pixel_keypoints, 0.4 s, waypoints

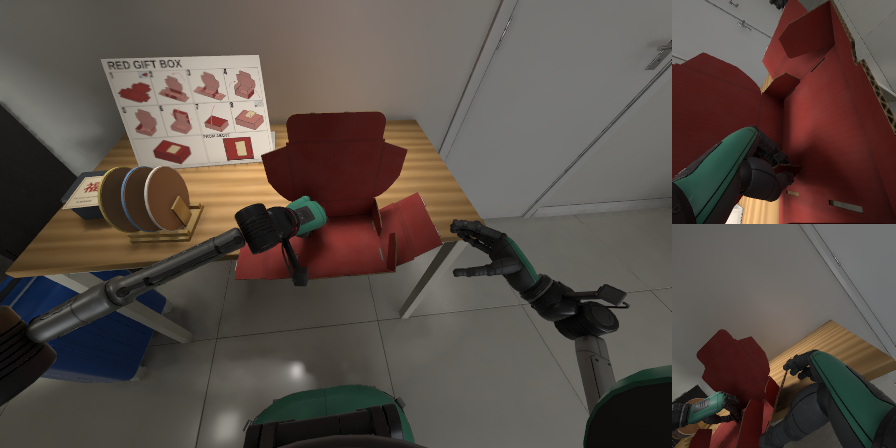R 253 48 478, -97 -11 24, 20 -87 45, 93, tips 15 -7 124, 21 100 126, 4 100 125, -13 100 122, -28 100 105. L -70 13 583, -21 23 95, -82 49 -30, 0, tips 15 -40 124, 20 -51 124, 5 -52 124, -13 -53 122, -27 -54 109. Base. Camera 1246, 2 -63 -77

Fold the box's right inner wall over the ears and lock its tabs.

R652576592590588578597522583t500500500i500500500r500500500l500500500 L476491515467512511474506511t507461477i499521489m500510494r501506497l501503499 B500500500
